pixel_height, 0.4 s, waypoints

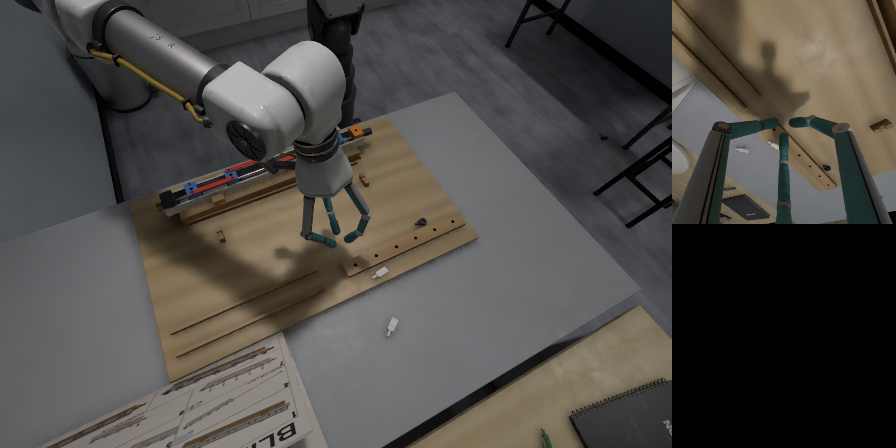R 21 536 274, 17 97 -15, 68 -1 74, 18, tips 0 -15 200, 13 8 200, -13 8 200. Base. Camera 607, 3 87 49, 100 -3 0

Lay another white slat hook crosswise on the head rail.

R389283053463490549499t500500500i500499500m500500500 B500500500
